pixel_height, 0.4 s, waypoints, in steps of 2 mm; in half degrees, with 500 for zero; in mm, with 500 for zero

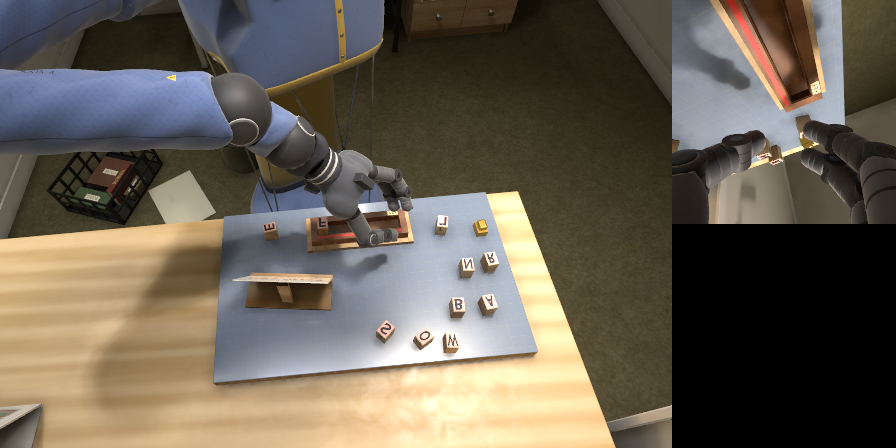R 76 655 415, 62 78 0, 30 -24 92, 36, tips 0 -30 176, 15 29 178, -15 29 178. Camera 1572, -4 85 53, 100 4 0

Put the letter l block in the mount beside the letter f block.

R440212451499510494499t500500500i500500500m500500500
